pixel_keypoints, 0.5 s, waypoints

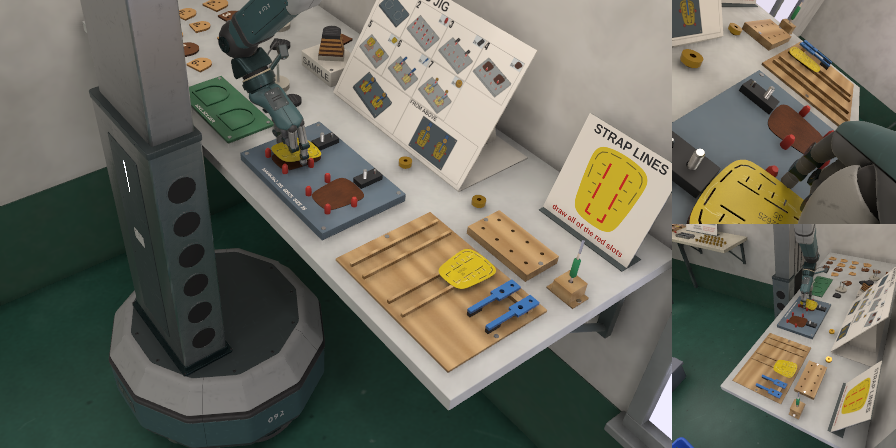R -88 -149 1587, 8 70 71, 58 54 -60, 46, tips 15 4 124, 15 87 125, 6 44 72. Base. Camera 1823, 2 -74 -67

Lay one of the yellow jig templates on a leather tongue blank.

R449319504447381503464403505t500501500i500498500m500500501 B501500500
